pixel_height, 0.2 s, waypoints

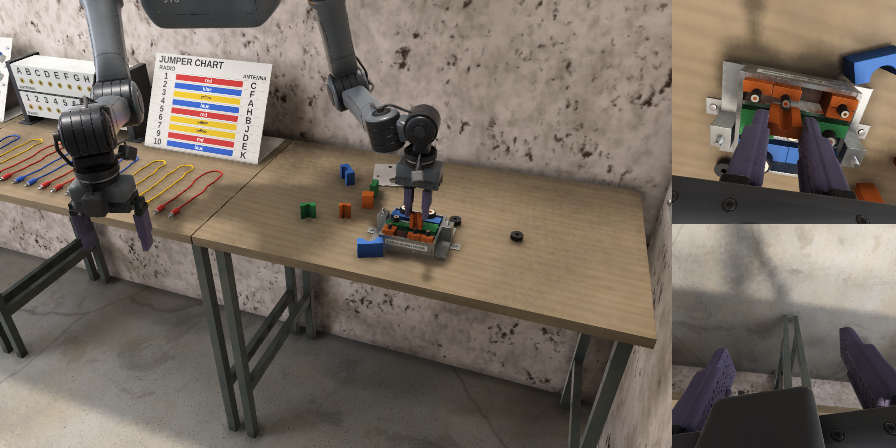R -400 556 813, 0 100 0, -100 0 6, 94. L 166 670 1075, 0 100 0, -93 0 37, 28. Base. Camera 775, -1 55 84, 100 3 0

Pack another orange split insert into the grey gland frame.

R117240220 L416212100500500500472 B500500500
